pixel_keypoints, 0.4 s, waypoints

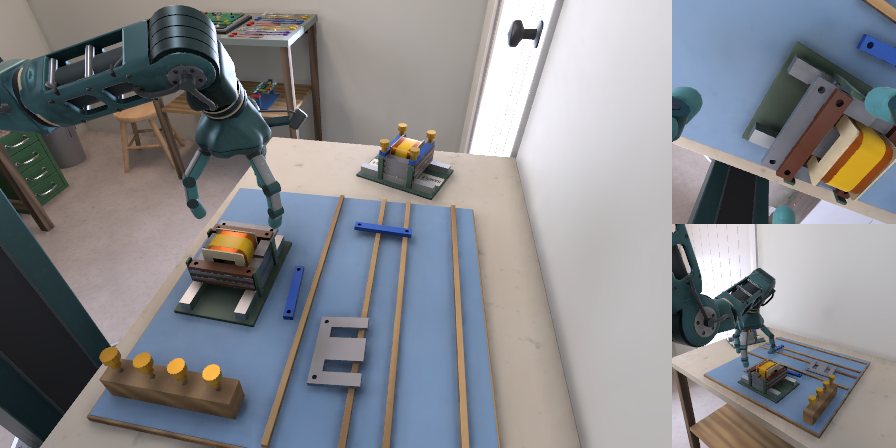R -138 -34 598, 1 81 58, -22 57 -79, 119, tips 0 -68 153, 58 34 153, -58 34 152. Base. Camera 455, -3 -77 -64

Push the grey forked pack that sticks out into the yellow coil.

R397376510418484470372523414t500499500i501500500m499500500
